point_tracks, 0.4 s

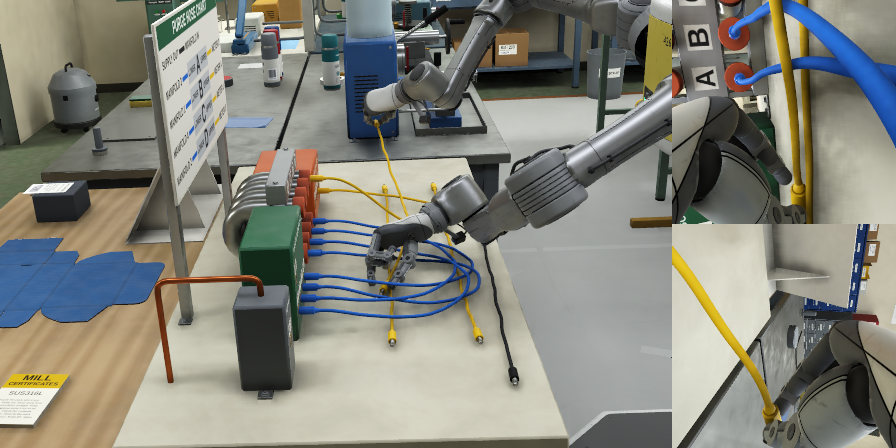R 108 -275 2235, -4 28 96, -100 3 -5, 1, tips 16 38 135, 18 61 136, 7 49 68, -11 47 60. L 91 109 1612, -31 83 -47, 92 14 -35, 10, tips 16 -32 134, 16 -71 136, 7 -47 80, -11 -44 72. Base. Camera 724, -5 -93 -37
0: (379.4, 101.2, 2.120)
1: (379.2, 120.0, 2.235)
2: (371.4, 120.2, 2.234)
3: (0.016, 0.038, 0.135)
4: (0.018, 0.061, 0.136)
5: (0.007, 0.049, 0.068)
6: (-0.011, 0.047, 0.060)
10: (399.0, 228.1, 1.668)
11: (389.7, 281.0, 1.606)
12: (374.8, 278.4, 1.617)
13: (0.016, -0.032, 0.134)
14: (0.016, -0.071, 0.136)
15: (0.007, -0.047, 0.080)
16: (-0.011, -0.044, 0.072)
base: (0.000, 0.000, 0.000)

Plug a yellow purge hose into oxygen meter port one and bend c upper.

0: (379.4, 101.3, 2.120)
1: (379.0, 120.0, 2.235)
2: (371.5, 120.2, 2.234)
3: (0.012, 0.054, 0.129)
4: (0.020, 0.046, 0.130)
10: (391.9, 230.2, 1.672)
11: (382.2, 283.1, 1.611)
12: (367.7, 280.5, 1.621)
13: (0.015, -0.032, 0.134)
15: (0.007, -0.047, 0.079)
